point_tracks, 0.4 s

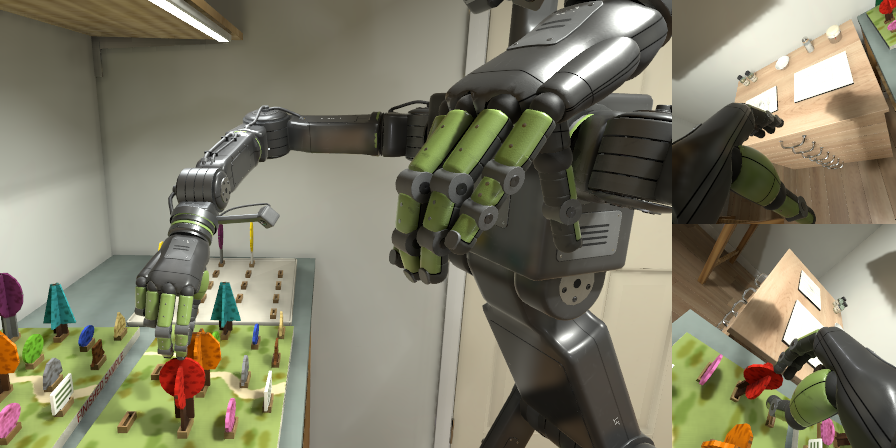R -203 154 631, -12 99 9, 1 10 -100, 26, tips 15 26 124, 23 67 125, 6 67 125, -10 40 66, -21 39 60. L 96 11 294, -2 97 24, 93 -7 36, 96, tips 15 12 123, 21 -106 124, 4 -106 125, -13 -107 122, -28 -104 102. Base. Camera 1282, 2 -97 -24
0: (187.5, 251.0, 0.620)
1: (184.4, 336.0, 0.654)
2: (173.5, 348.0, 0.608)
3: (0.015, 0.026, 0.124)
4: (0.023, 0.067, 0.125)
5: (0.006, 0.067, 0.125)
6: (-0.010, 0.040, 0.066)
7: (-0.021, 0.039, 0.060)
10: (515.2, 29.3, 0.265)
11: (565.6, 233.6, 0.315)
12: (409.3, 249.2, 0.272)
13: (0.015, 0.012, 0.123)
14: (0.021, -0.106, 0.124)
15: (0.004, -0.106, 0.125)
16: (-0.013, -0.107, 0.122)
17: (-0.028, -0.104, 0.102)
base: (0.000, 0.000, 0.000)

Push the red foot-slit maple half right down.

0: (187.8, 260.5, 0.623)
1: (184.9, 344.1, 0.659)
2: (174.1, 357.0, 0.613)
3: (0.015, 0.025, 0.124)
4: (0.024, 0.068, 0.125)
5: (0.007, 0.068, 0.125)
6: (-0.010, 0.041, 0.066)
10: (514.1, 29.5, 0.265)
11: (564.8, 233.8, 0.315)
12: (408.4, 249.4, 0.272)
